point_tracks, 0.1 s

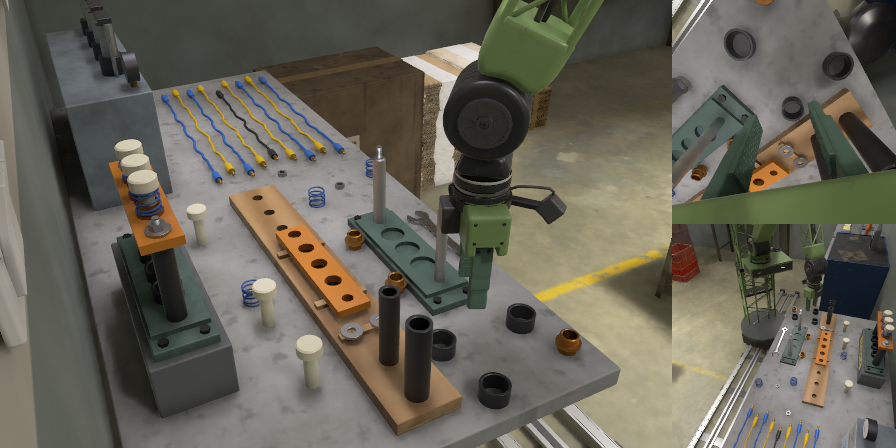R 171 81 797, 4 84 54, -1 54 -84, 53. Base. Camera 600, -4 -85 -53
0: (478.6, 205.5, 0.733)
1: (465.9, 270.0, 0.828)
2: (476.1, 306.3, 0.766)
base: (0.000, 0.000, 0.000)

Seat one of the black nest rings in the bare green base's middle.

0: (459.1, 213.4, 0.733)
1: (444.2, 277.3, 0.828)
2: (462.0, 313.5, 0.767)
